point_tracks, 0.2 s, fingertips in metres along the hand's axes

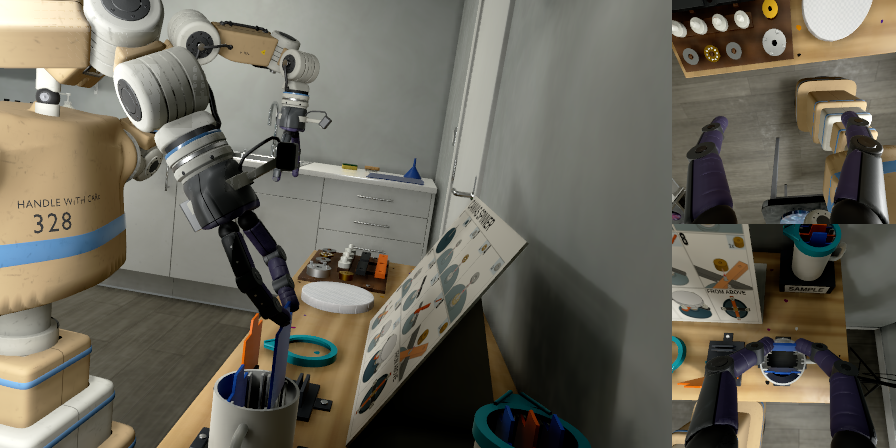R -51 78 534, 48 87 8, -13 16 -98, 22, tips 0 -19 146, 0 20 146. L -111 -115 1239, -13 97 18, -20 15 -97, 126, tips 0 75 146, 0 -74 147. Base. Camera 1175, 13 -98 -18
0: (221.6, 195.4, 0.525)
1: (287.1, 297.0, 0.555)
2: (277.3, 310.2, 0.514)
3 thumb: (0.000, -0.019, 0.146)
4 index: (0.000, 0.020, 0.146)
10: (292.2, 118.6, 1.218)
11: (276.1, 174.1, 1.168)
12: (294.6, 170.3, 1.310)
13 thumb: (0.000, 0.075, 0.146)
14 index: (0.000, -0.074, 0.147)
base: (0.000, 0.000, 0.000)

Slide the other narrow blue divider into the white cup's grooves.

0: (221.4, 197.9, 0.525)
1: (285.1, 301.6, 0.548)
2: (278.7, 310.4, 0.521)
3 thumb: (0.000, -0.008, 0.142)
4 index: (0.000, 0.004, 0.141)
10: (292.3, 118.7, 1.218)
11: (276.1, 174.1, 1.168)
12: (294.6, 170.4, 1.310)
